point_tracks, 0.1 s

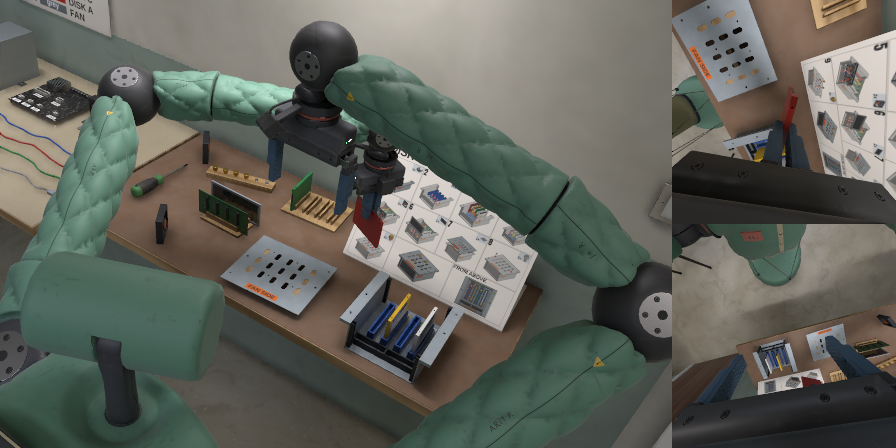R -43 -53 956, -13 78 61, -82 -43 37, 110. L 72 -25 1395, -13 78 61, 87 -21 45, 6. Base. Camera 1034, 13 -78 -61
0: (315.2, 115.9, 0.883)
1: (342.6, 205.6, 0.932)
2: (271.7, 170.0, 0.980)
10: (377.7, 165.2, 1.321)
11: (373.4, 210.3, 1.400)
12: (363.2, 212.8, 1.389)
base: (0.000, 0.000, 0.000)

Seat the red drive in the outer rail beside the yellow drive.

0: (315.5, 116.2, 0.883)
1: (342.9, 205.9, 0.932)
2: (272.0, 170.2, 0.980)
10: (387.7, 178.8, 1.289)
11: (382.1, 225.6, 1.364)
12: (372.9, 225.6, 1.360)
